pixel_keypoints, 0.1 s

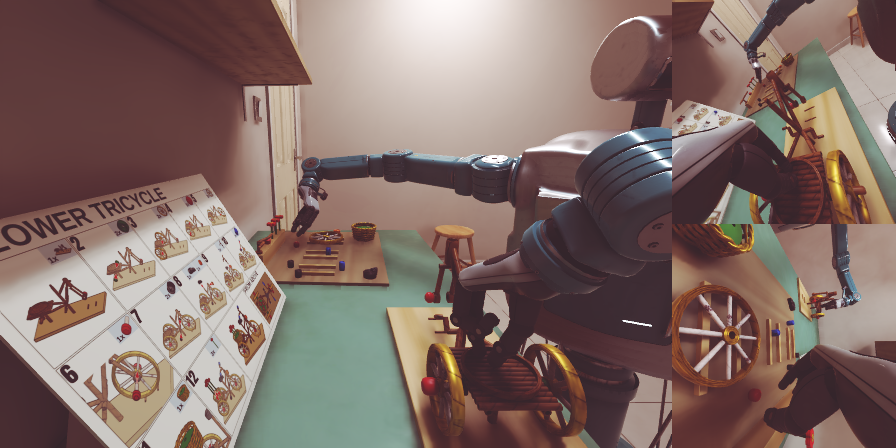R -118 19 959, -51 86 -4, 44 22 -87, 18, tips 15 23 124, 16 70 126, 6 43 74. L 171 143 355, 0 97 26, 49 22 -84, 0, tips 15 -38 124, 16 -57 125, 6 -44 74. Base. Camera 1121, -1 -97 -25

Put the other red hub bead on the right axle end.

R480466503457514507463519499t500500500i501500500m500500500 L660561512658717502638697517t502503501i498488502m500500499 B500500500
